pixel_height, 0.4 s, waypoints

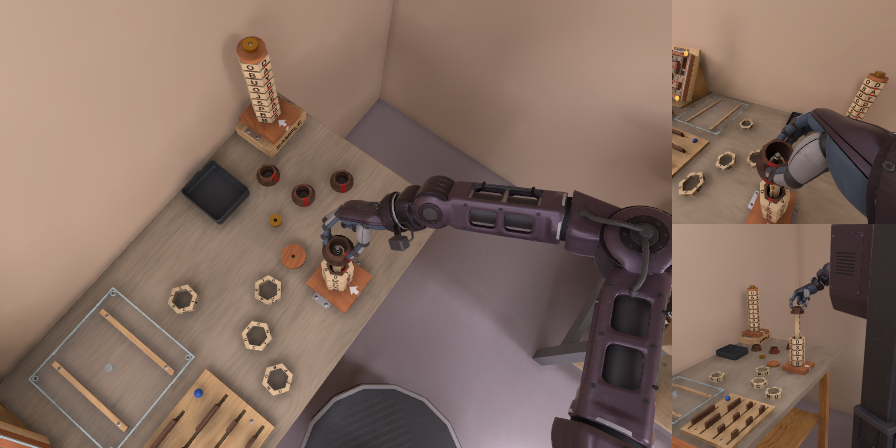R 5 809 229, -35 82 -46, -79 0 61, 35, tips 13 16 104, 20 63 105, 5 63 105, -8 34 48, -18 34 44. Base. Camera 1083, 0 95 32, 100 0 0

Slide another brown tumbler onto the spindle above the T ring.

R339247262500500500485t501518496i499491499m500490498r500500500l500500500 B500500500
